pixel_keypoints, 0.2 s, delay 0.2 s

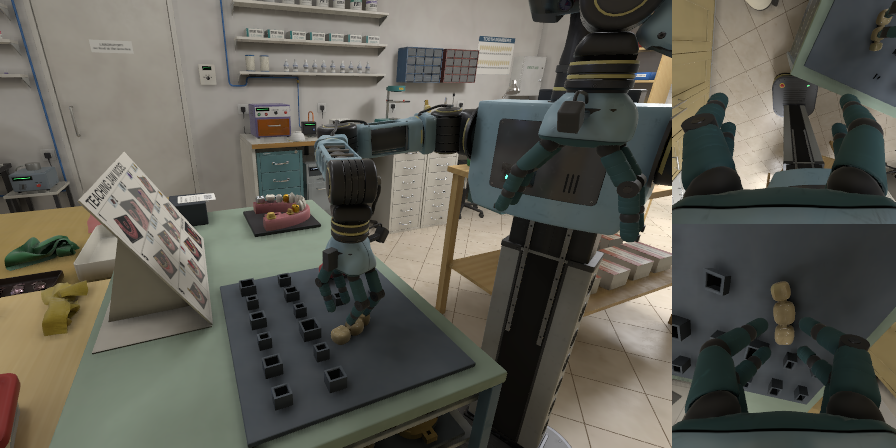R 22 142 593, 0 93 38, 70 27 -66, 31, tips 18 -24 131, 19 23 131, -19 23 131, -19 -23 131. L 276 -16 416, 0 93 37, -69 -27 67, 112, tips 19 66 131, 19 -66 131, -19 -66 131, -19 66 131. Base. Camera 418, 0 -93 -37

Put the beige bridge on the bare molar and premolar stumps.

R512540510498621514523644502t500495500i500506500m500506500r500494500 L753322499670460499795500499 B500500500
